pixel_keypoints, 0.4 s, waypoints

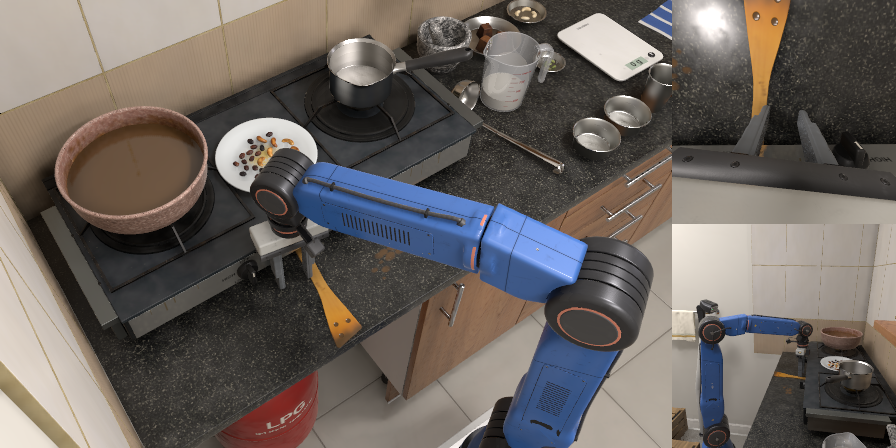R -80 98 1281, 0 59 80, -90 35 -25, 45. Camera 1954, 0 -60 -80

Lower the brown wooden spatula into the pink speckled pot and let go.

R458512495478558496444577494
